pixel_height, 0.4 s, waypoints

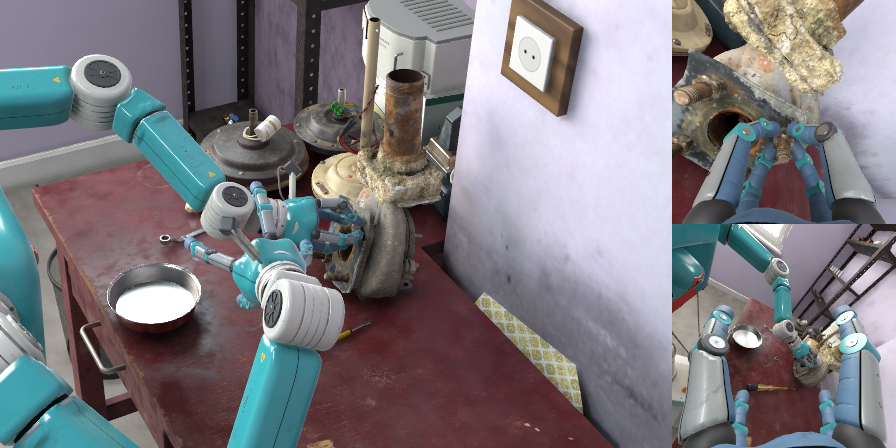R -65 850 1079, -32 29 90, 94 19 27, 126, tips 0 -73 123, 72 0 123, 0 72 123, -72 0 123. L 77 1087 1433, 92 31 25, 26 -94 20, 17, tips 0 14 123, 15 0 123, 0 -16 123, -16 0 123. Camera 1227, 3 60 80, 100 -5 0

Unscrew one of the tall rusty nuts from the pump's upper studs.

R249245377500500500500 L351228140406468473485t500491496i487500493m501514493r514500494
